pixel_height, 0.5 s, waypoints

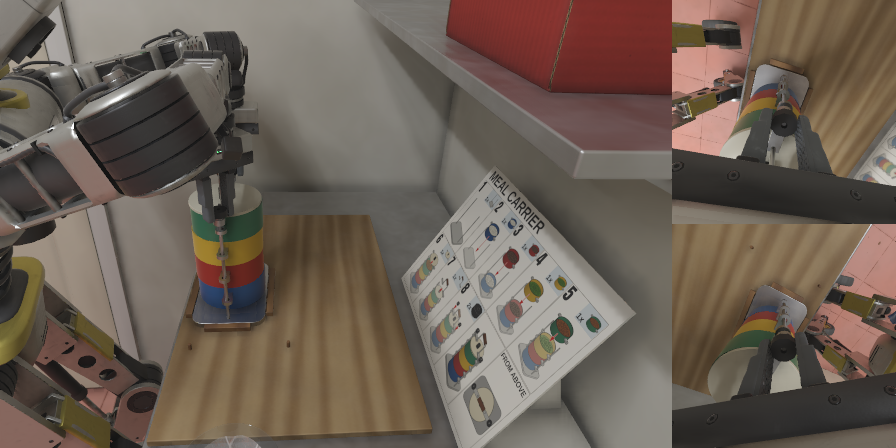R -170 358 654, 0 100 0, -71 0 -71, 24. L -182 357 816, 0 100 0, 99 0 15, 26. Base. Camera 599, 2 50 87, 100 -4 0

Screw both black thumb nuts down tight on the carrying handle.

R217210241500417500515 L230167242500417500515 B500500500
